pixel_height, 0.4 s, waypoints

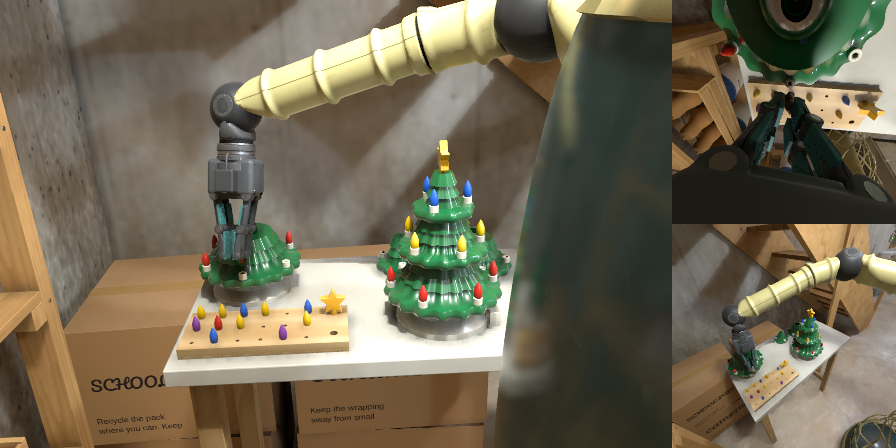R -190 376 883, -8 95 -30, 97 0 -24, 11. Base. Camera 504, -2 36 93, 100 6 0

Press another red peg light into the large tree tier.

R235252118501496500489 B500500500
